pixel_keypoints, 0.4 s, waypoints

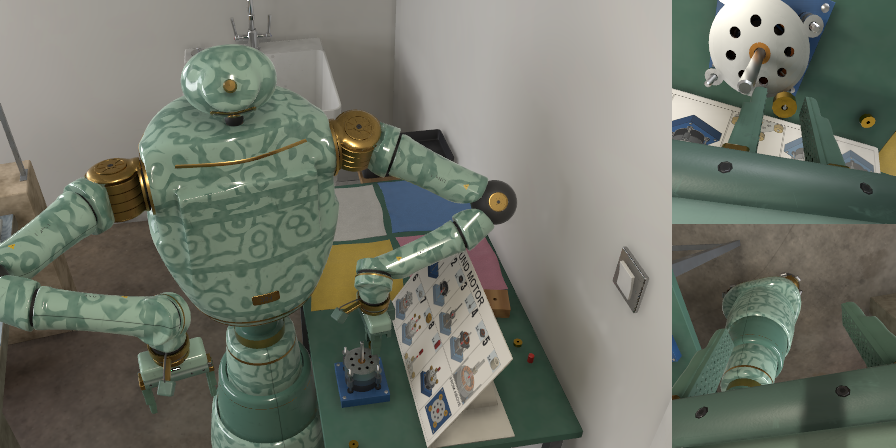R -279 315 1299, 3 77 64, -94 23 -24, 98. L 83 268 1608, 2 77 64, -25 -61 75, 31. Base. Camera 1335, -2 -77 -63

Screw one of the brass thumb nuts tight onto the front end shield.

R337691500379742500315770500 L536620500532664498539686501 B500500500
